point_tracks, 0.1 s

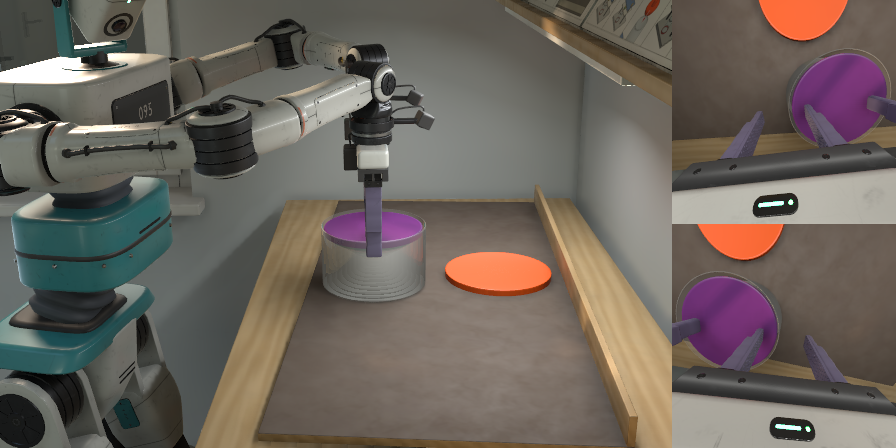R 61 25 1409, 3 94 34, -2 34 -94, 76. L 65 -39 1601, 4 96 29, -1 29 -96, 76. Base. Camera 603, -2 -95 -32
0: (371.3, 167.9, 1.368)
1: (371.6, 228.3, 1.454)
2: (373.1, 249.4, 1.364)
10: (368.5, 138.3, 1.566)
11: (370.8, 209.1, 1.555)
12: (369.5, 195.4, 1.647)
base: (0.000, 0.000, 0.000)

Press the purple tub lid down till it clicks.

0: (371.8, 168.6, 1.371)
1: (371.6, 230.2, 1.455)
2: (373.1, 250.0, 1.364)
10: (369.1, 139.2, 1.564)
11: (370.8, 210.3, 1.555)
12: (369.6, 195.4, 1.647)
